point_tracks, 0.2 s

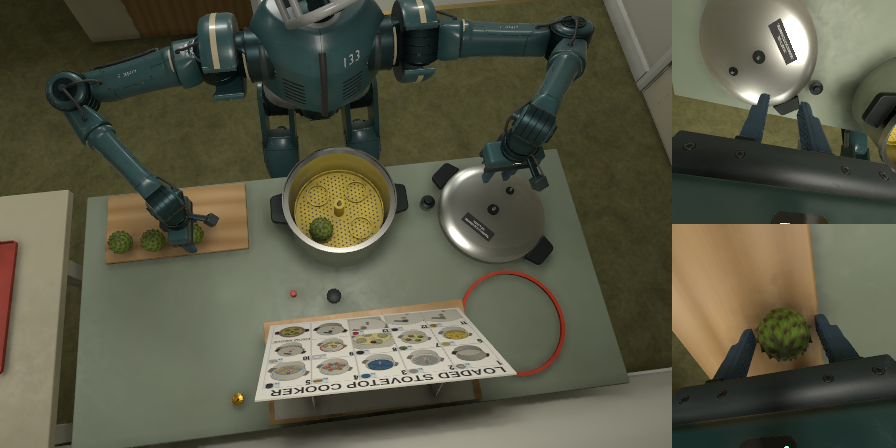R -369 27 1203, -1 34 94, 12 93 -34, 71. L 355 -107 1038, -1 34 94, -99 12 -5, 34. Base. Camera 1962, 1 -34 -94
0: (176.6, 217.3, 1.090)
1: (190.9, 217.2, 1.218)
2: (191.4, 250.5, 1.188)
10: (515.1, 148.5, 0.925)
11: (483.1, 176.3, 1.037)
12: (507.0, 173.5, 1.039)
base: (0.000, 0.000, 0.000)

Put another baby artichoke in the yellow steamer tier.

0: (176.6, 217.3, 1.090)
1: (191.0, 221.9, 1.214)
2: (191.4, 245.6, 1.192)
10: (515.2, 148.3, 0.925)
11: (483.2, 176.1, 1.037)
12: (507.1, 173.4, 1.039)
